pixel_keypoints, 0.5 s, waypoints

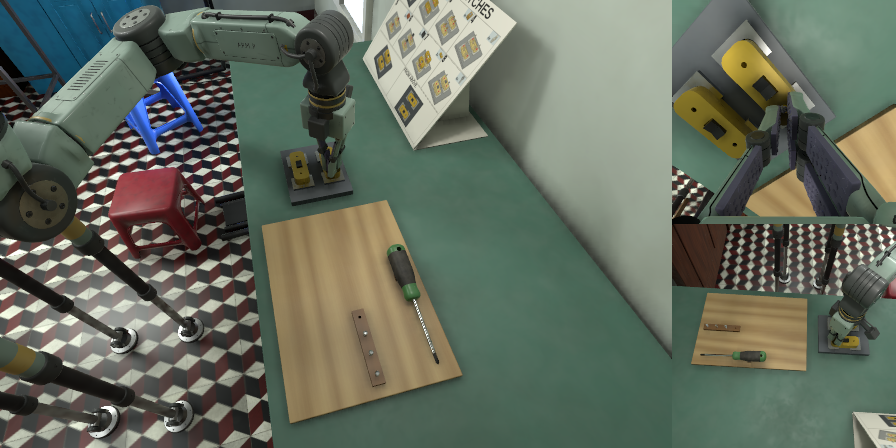R -11 -125 704, 2 59 81, 90 34 -27, 6. Camera 552, -2 -59 -81

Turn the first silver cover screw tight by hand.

R493336499491410494500408506
